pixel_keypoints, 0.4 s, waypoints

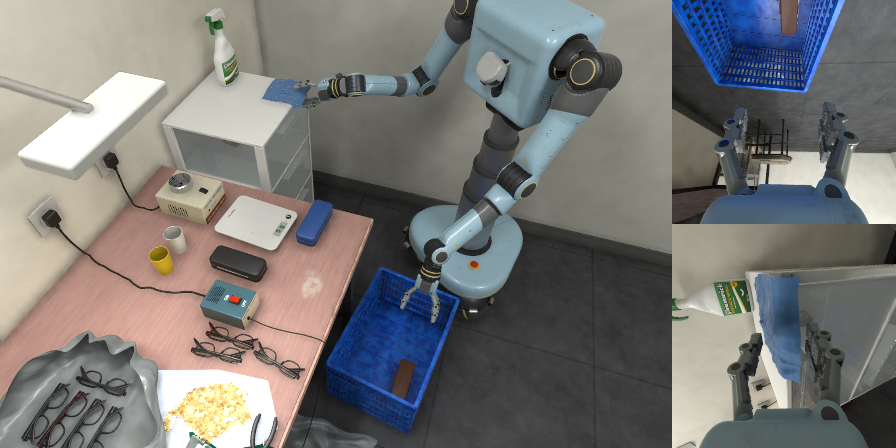R -133 -477 1697, -87 1 50, 36 70 61, 57. L 271 294 1519, -19 91 38, 91 31 -27, 88. Camera 1840, -1 -66 -75

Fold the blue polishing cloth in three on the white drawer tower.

R492298498462299505466312491 L590584500596639500565622500
